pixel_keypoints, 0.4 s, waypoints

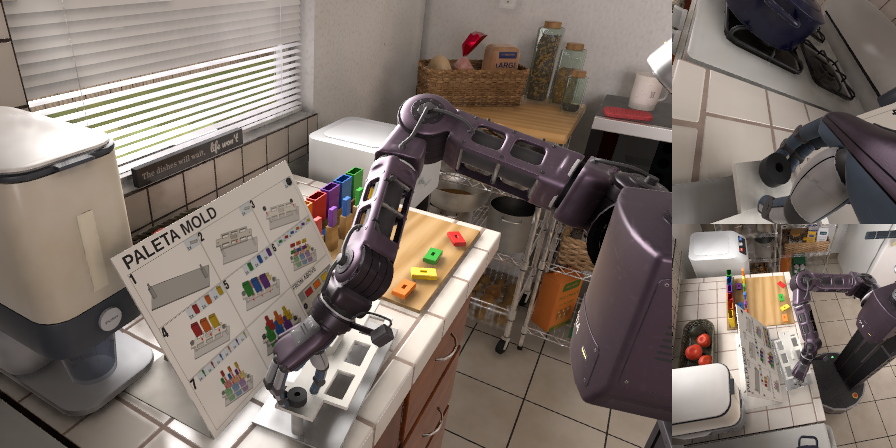R -52 241 733, -3 87 48, -92 16 -35, 31, tips 13 17 104, 20 63 105, 5 60 105, -9 34 56, -18 33 50. Base. Camera 643, 3 -88 -48

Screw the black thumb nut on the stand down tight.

R463651498476740499449757495t500507500i500500500m500499501r500500500l500500500 B500500500
